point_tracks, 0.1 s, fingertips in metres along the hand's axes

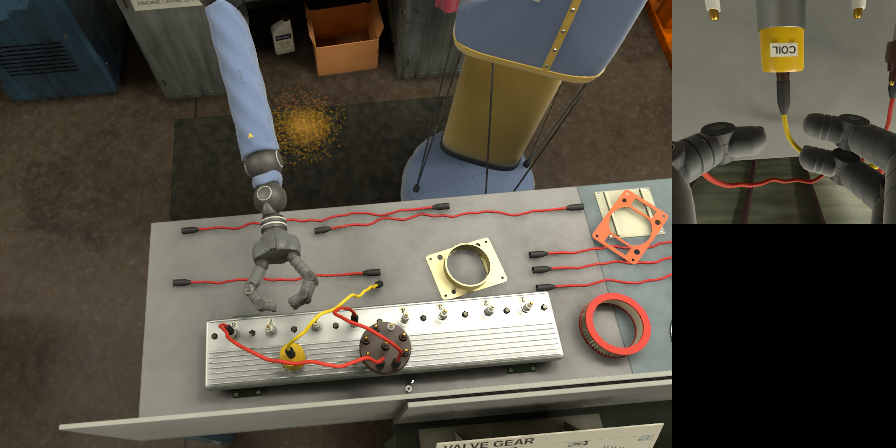R -112 181 1171, 16 91 -38, 98 -19 -5, 27, tips 0 -26 159, 15 24 160, -15 24 160. Base. Camera 1350, -3 -41 -91
0: (276.4, 255.2, 1.216)
1: (272.1, 309.4, 1.172)
2: (293.5, 305.4, 1.170)
3 thumb: (0.000, -0.026, 0.159)
4 index: (0.015, 0.024, 0.160)
5 middle: (-0.015, 0.024, 0.160)
base: (0.000, 0.000, 0.000)

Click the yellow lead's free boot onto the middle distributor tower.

0: (273.8, 233.1, 1.229)
1: (269.7, 286.0, 1.186)
2: (290.7, 282.1, 1.184)
3 thumb: (0.000, -0.025, 0.159)
